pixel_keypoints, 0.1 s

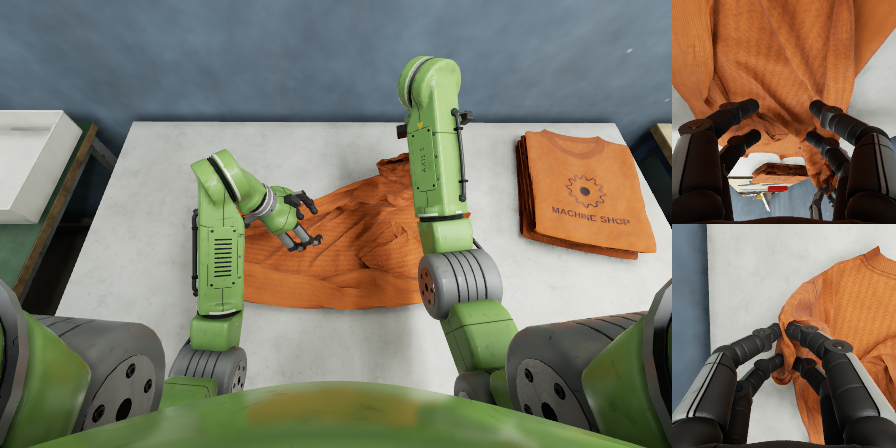R 199 -170 726, 22 18 96, 12 97 -21, 0, tips 18 -8 148, 18 7 148, -18 8 148, -18 -6 148. L -62 5 689, 46 29 84, -18 -90 40, 50, tips 19 33 147, 18 -33 146, -18 -33 147, -18 33 147. Base. Head 0 63. Camera 718, 0 -45 -89

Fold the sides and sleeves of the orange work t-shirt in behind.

R590369476586396480587408481t500536475i500451460m500454463r500546462 L438476500469479502474525498t500500500i500500500m500500500r500500500 B500500500
